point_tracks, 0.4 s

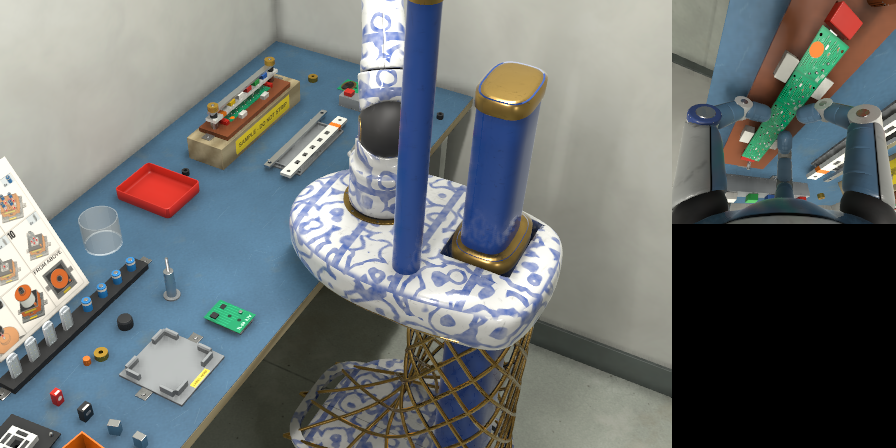R 86 -143 2122, -11 71 70, -87 -41 28, 31, tips 0 -24 132, 20 12 131, -19 12 131. Base. Camera 1275, 0 -77 -64
0: (379.0, 121.7, 2.038)
1: (381.2, 166.1, 2.115)
2: (362.2, 157.7, 2.129)
3: (0.000, -0.024, 0.132)
4: (0.020, 0.012, 0.131)
5: (-0.019, 0.012, 0.131)
base: (0.000, 0.000, 0.000)

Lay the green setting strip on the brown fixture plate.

0: (379.2, 118.5, 2.032)
1: (380.7, 162.9, 2.109)
2: (363.0, 155.1, 2.122)
3: (0.000, -0.022, 0.131)
4: (0.018, 0.011, 0.130)
5: (-0.019, 0.011, 0.131)
